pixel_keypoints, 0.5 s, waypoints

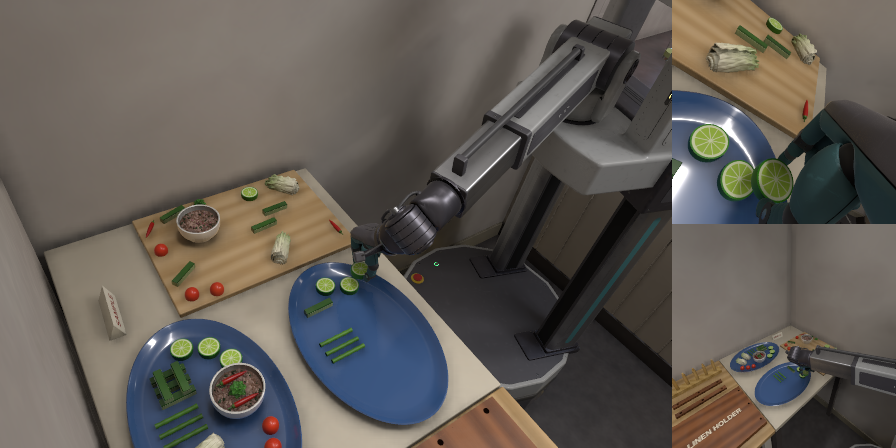R 52 88 1090, -9 73 67, -41 -64 65, 19, tips 15 17 122, 15 69 123, 7 33 76, -8 29 69, -17 31 61. Base. Camera 879, 9 -71 -70

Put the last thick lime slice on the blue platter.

R543542498538607502533594494t501506499i500495500m500500500r500500499l501500500 B500500500
